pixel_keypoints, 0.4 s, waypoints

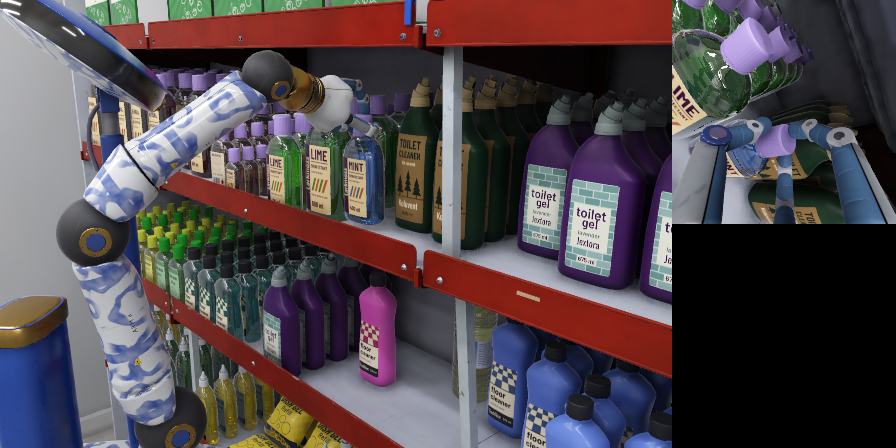R 47 -184 1117, 58 10 81, 78 -36 -51, 27, tips 0 -25 146, 12 7 143, -22 14 147. Camera 696, -1 -96 -27

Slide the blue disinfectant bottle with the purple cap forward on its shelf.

R482315489516348487531336493t500516493i491495495m520484489
